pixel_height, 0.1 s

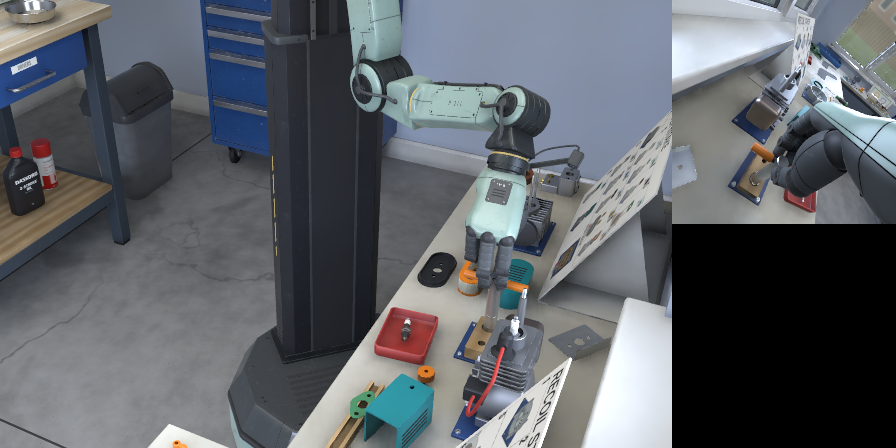R 262 752 1043, 0 100 0, -42 0 -91, 12, tips 20 40 148, 31 72 150, 8 71 149, -14 50 70. Camera 887, 0 53 85, 100 0 0

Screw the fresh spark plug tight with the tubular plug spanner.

R498261160500500500488t501514496i499493498m500493497r500501498
